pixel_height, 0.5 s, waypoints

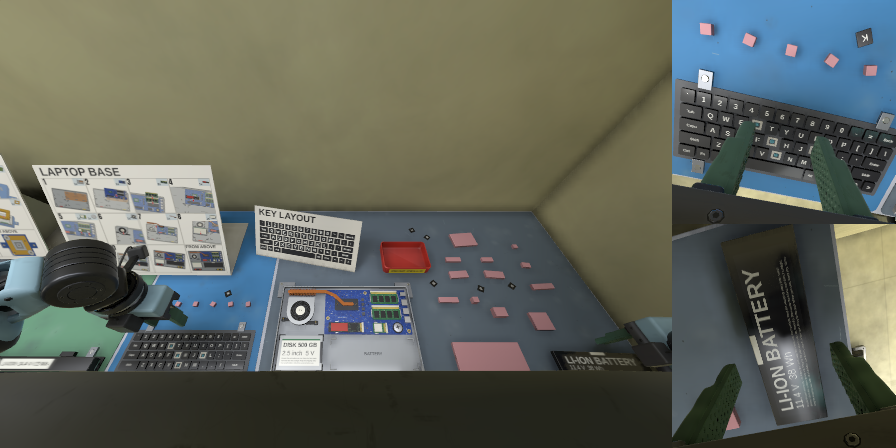R 572 530 73, 1 100 0, -2 0 -100, 75. L -353 493 147, -1 100 0, 100 1 0, 48. Base. Head 0 50. Camera 586, 0 77 64, 100 0 0

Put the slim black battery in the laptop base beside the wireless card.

R607366028501501501492 L166319094 B500500500 E500500
